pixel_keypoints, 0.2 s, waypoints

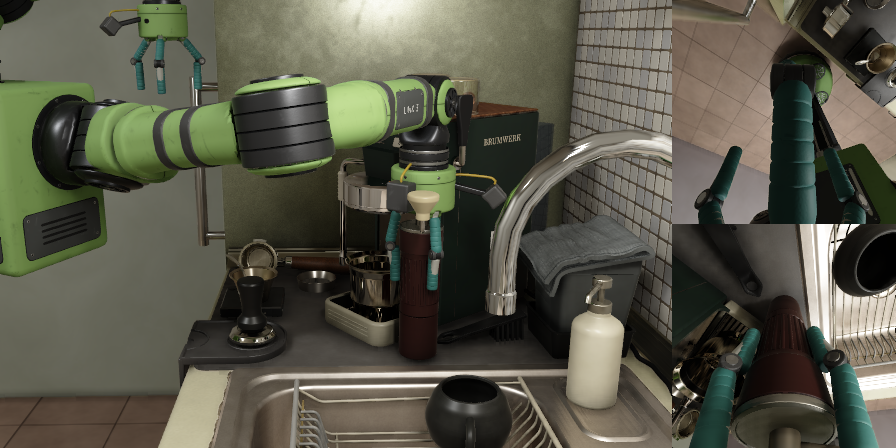R 113 66 963, 0 96 26, 37 24 -89, 52. L -296 -233 1258, 0 96 26, 90 11 -42, 102. Camera 439, 0 -96 -26

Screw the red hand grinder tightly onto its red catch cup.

R584440500566563488598578512 L326195500359303500304299500
